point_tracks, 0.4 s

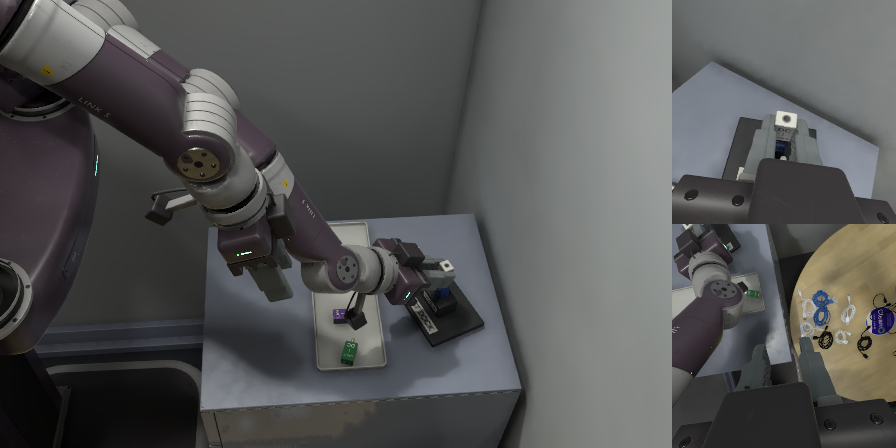R -67 59 830, 26 62 74, 7 75 -65, 32. L 162 76 1132, 76 6 65, 44 68 -58, 19. Base. Camera 1006, 1 -66 -75
0: (239.6, 208.3, 0.741)
1: (276.6, 257.0, 0.847)
2: (277.3, 293.5, 0.813)
10: (383.8, 270.2, 1.055)
11: (445.5, 281.0, 1.121)
12: (432.3, 262.8, 1.144)
base: (0.000, 0.000, 0.000)

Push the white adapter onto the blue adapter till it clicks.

0: (239.7, 208.2, 0.741)
1: (276.6, 256.9, 0.847)
2: (277.4, 293.4, 0.813)
10: (382.8, 274.4, 1.065)
11: (440.4, 281.5, 1.137)
12: (433.7, 272.2, 1.149)
